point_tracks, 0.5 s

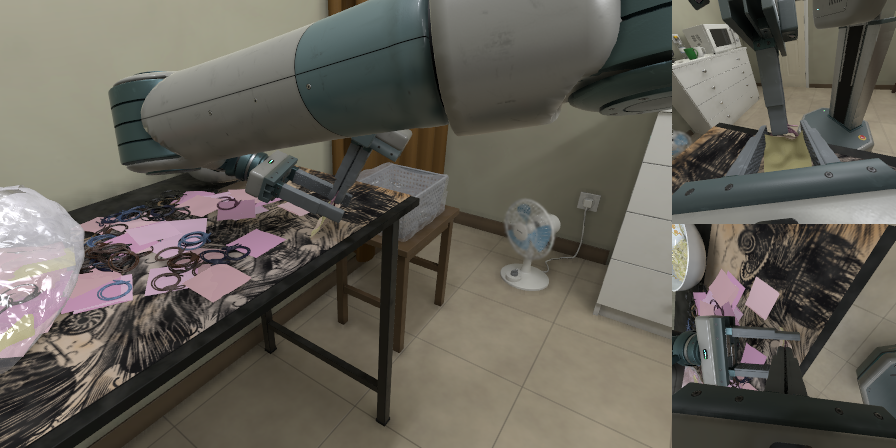R 2 -55 777, -40 76 51, 85 52 -9, 2. L 9 -33 781, 91 42 -4, -24 45 -86, 60. Camera 1136, -2 -89 -46
0: (364.6, 138.1, 0.716)
1: (331.3, 190.8, 0.778)
2: (341.3, 196.7, 0.776)
10: (281.8, 178.7, 0.786)
11: (334.3, 214.6, 0.747)
12: (344.4, 197.0, 0.816)

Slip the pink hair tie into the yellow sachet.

0: (363.4, 140.7, 0.719)
1: (327.4, 191.3, 0.781)
2: (343.3, 200.7, 0.778)
10: (281.9, 178.7, 0.786)
11: (334.4, 214.6, 0.747)
12: (344.4, 196.9, 0.816)
